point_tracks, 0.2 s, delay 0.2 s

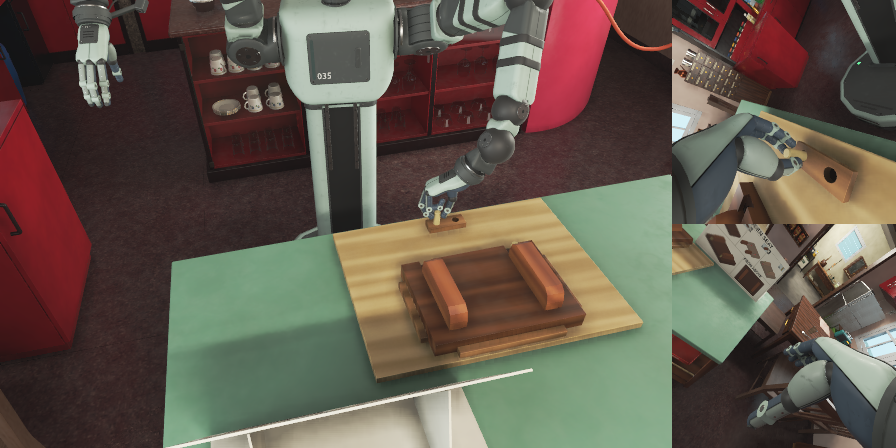R -432 -260 1006, 5 75 66, 2 66 -75, 81, tips 13 -10 103, 18 89 104, 3 90 105, -11 90 102. L 223 -24 1141, 3 81 58, 98 9 -17, 13, tips 13 -27 105, 20 -52 106, 5 -53 105, -8 -34 55. Base. Camera 798, -5 -75 -65
0: (88.3, 25.4, 0.928)
1: (118.4, 76.2, 1.044)
2: (102.6, 100.3, 0.969)
3: (0.013, -0.010, 0.103)
4: (0.018, 0.089, 0.104)
5: (0.003, 0.090, 0.105)
6: (-0.011, 0.090, 0.102)
10: (441.8, 163.6, 1.072)
11: (444.7, 212.6, 1.138)
12: (429.3, 211.3, 1.144)
13: (0.013, -0.027, 0.105)
14: (0.020, -0.052, 0.106)
15: (0.005, -0.053, 0.105)
16: (-0.008, -0.034, 0.055)
base: (0.000, 0.000, 0.000)

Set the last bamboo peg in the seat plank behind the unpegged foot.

0: (88.3, 25.4, 0.928)
1: (118.4, 76.1, 1.045)
2: (102.7, 100.2, 0.969)
10: (441.8, 163.6, 1.071)
11: (441.6, 212.4, 1.139)
12: (432.3, 211.6, 1.143)
13: (0.013, -0.032, 0.103)
14: (0.020, -0.046, 0.106)
15: (0.005, -0.049, 0.105)
